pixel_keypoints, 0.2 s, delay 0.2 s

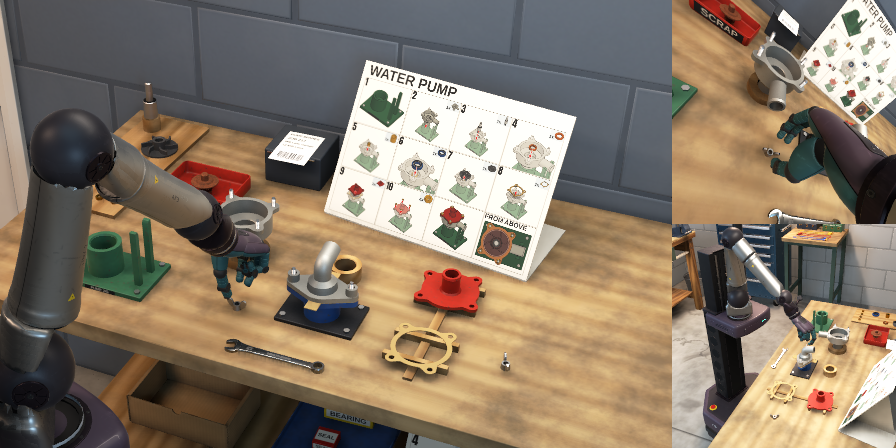R -168 101 1885, -2 83 55, 52 -46 72, 32, tips 15 23 124, 24 70 125, 7 70 126, -10 41 66, -21 39 60. Base. Camera 1187, 2 -83 -56

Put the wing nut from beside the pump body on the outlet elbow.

R398514505393612506408590505t500500500i500499500m500500500r500500500l500500500 B500500500
